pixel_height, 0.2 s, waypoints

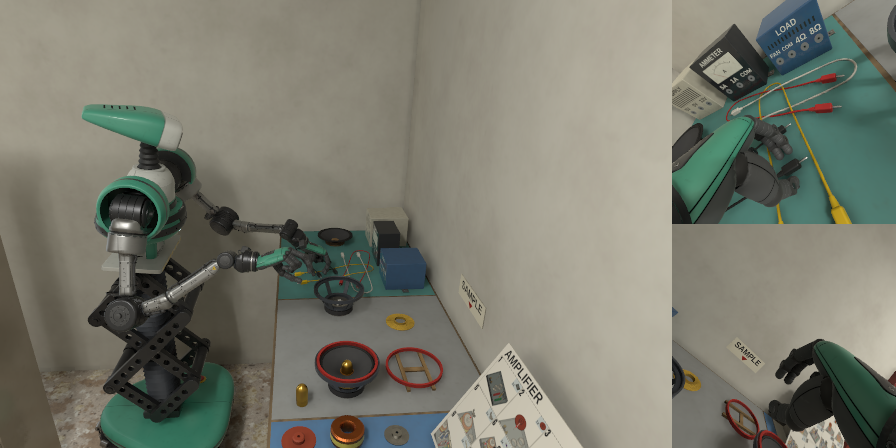R -83 649 1172, 77 63 -11, 64 -76 12, 29, tips 15 25 124, 23 68 125, 6 69 126, -10 40 66, -21 39 59. L -48 865 1585, 6 100 -3, -92 5 -39, 29, tips 15 -25 125, 24 -69 125, 7 -69 125, -10 -40 66, -21 -39 60. Base. Camera 886, 1 38 92, 100 -2 0

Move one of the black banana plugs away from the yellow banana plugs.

R302273237500500500501t500500500i500500500m500500500l500500500 L318272015500500500499t501500500i500500500m500500500r500500500l500500499
